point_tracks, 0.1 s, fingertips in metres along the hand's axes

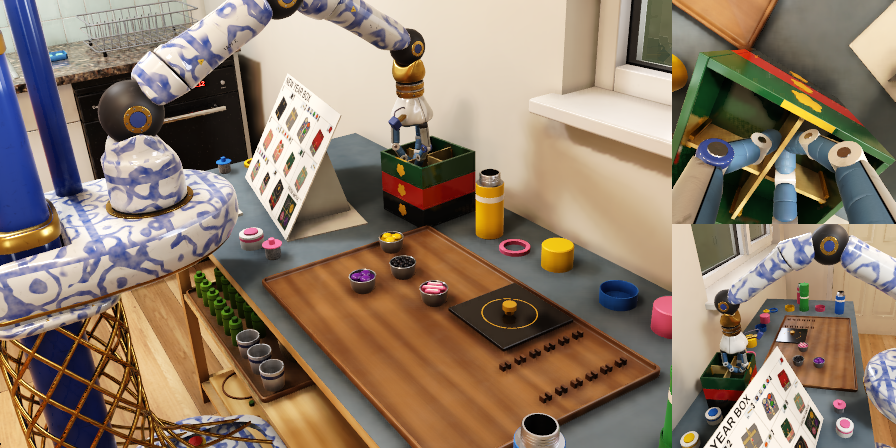R 175 -142 1627, 11 90 43, -53 -31 79, 1, tips 0 -11 146, 6 4 145, -5 4 146. Base. Camera 725, -8 -90 -43
0: (410.4, 106.8, 1.576)
1: (416.9, 160.0, 1.619)
2: (411.2, 157.8, 1.635)
3 thumb: (0.000, -0.011, 0.146)
4 index: (0.006, 0.004, 0.145)
5 middle: (-0.005, 0.004, 0.146)
base: (0.000, 0.000, 0.000)

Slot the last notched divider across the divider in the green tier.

0: (410.5, 106.7, 1.576)
1: (417.1, 160.1, 1.619)
2: (411.1, 157.7, 1.636)
4 index: (0.007, 0.004, 0.145)
5 middle: (-0.006, 0.004, 0.146)
